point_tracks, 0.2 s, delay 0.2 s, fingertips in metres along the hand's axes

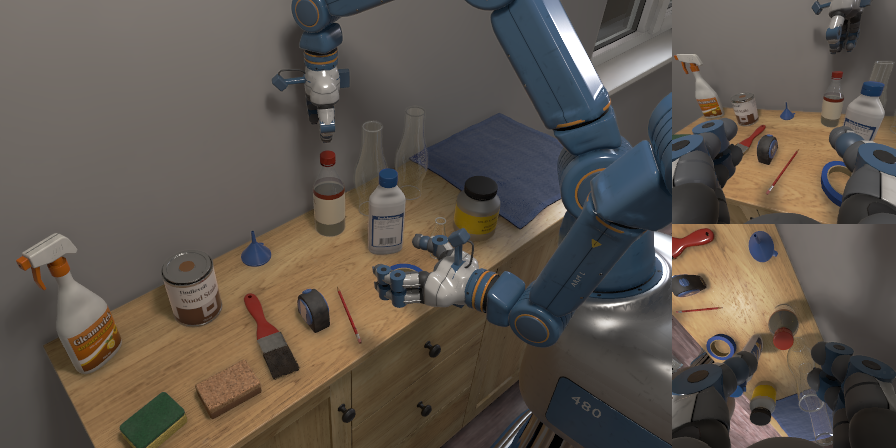R -23 -194 1088, 2 77 64, -15 -63 76, 48, tips 0 -36 116, 15 34 117, -16 35 117. L 109 59 896, -78 -28 56, 62 -51 60, 85, tips 0 54 116, 15 -53 118, -15 -53 117. Camera 1552, -2 -77 -64
0: (320.3, 60.9, 1.011)
1: (325.0, 130.0, 1.063)
2: (320.4, 112.0, 1.114)
3 thumb: (0.000, -0.036, 0.116)
4 index: (0.015, 0.034, 0.117)
5 middle: (-0.016, 0.035, 0.117)
10: (475.1, 286.9, 0.829)
11: (422.3, 243.0, 0.928)
12: (385.9, 279.6, 0.865)
13 thumb: (0.000, 0.054, 0.116)
14 index: (0.015, -0.053, 0.118)
15 middle: (-0.015, -0.053, 0.117)

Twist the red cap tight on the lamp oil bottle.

done
